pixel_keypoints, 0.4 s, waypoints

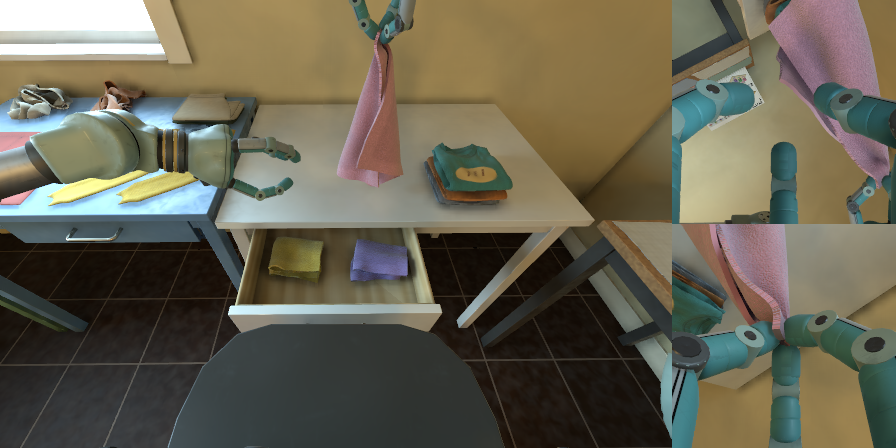R 69 -288 396, -4 30 95, -36 -89 26, 4, tips 0 -11 145, 12 1 144, -5 5 143. L -86 -102 465, 87 1 49, -34 -71 62, 42, tips 0 29 147, 25 -15 147, -25 -15 147. Base. Head 0 49. Camera 1295, 0 -66 -75

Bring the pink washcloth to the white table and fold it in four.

R569094500549214501543201498t500508496i485497492m508493493 L442369436497383487518403467t500500500i500500500m500500500 B500500500 E499500
